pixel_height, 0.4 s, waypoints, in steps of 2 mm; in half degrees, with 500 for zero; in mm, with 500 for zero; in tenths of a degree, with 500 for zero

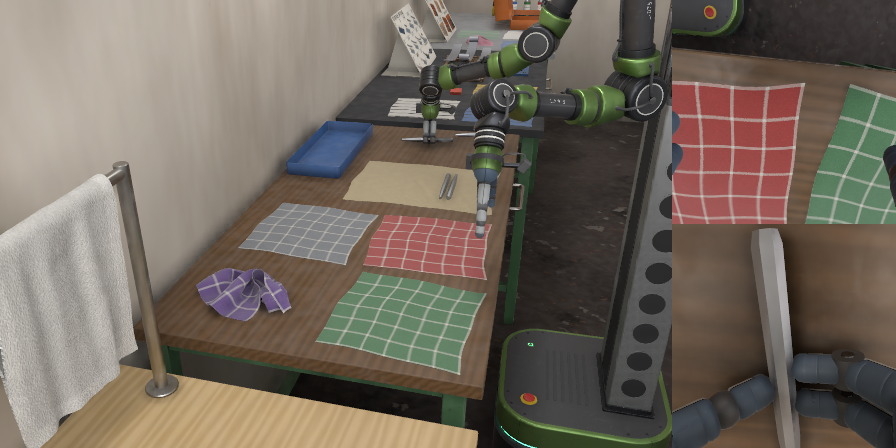R 292 741 2085, 0 100 0, -13 0 -99, 9, tips 0 -14 128, 12 12 130, -12 13 130. L 292 602 1231, 0 100 0, -28 0 -96, 126, tips 0 75 145, 12 -74 147, -12 -74 147. Base. Camera 1585, -1 45 89, 100 3 0

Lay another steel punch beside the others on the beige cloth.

R429136432499513504491t500507496i500495498m500495497 L482214492500500500500 B500500500
